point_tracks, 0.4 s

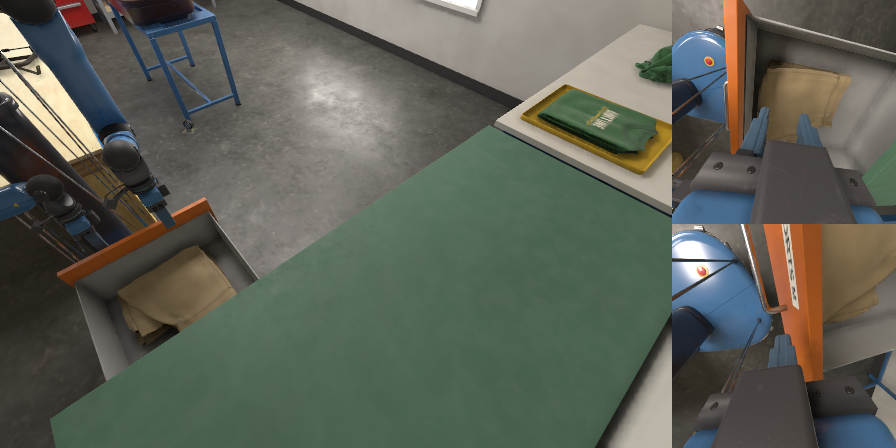R -735 68 964, 15 72 67, 63 46 -63, 0. L -501 -16 910, 9 67 74, 64 53 -56, 42. Base. Camera 970, -2 -61 -79
0: (72.8, 216.7, 0.883)
1: (100.2, 243.2, 0.970)
2: (101.1, 246.4, 0.957)
10: (143.6, 186.9, 0.821)
11: (169.3, 223.1, 0.893)
12: (162.3, 212.2, 0.927)
base: (0.000, 0.000, 0.000)

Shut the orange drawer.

0: (73.2, 217.7, 0.880)
1: (100.6, 244.3, 0.968)
2: (101.6, 247.5, 0.955)
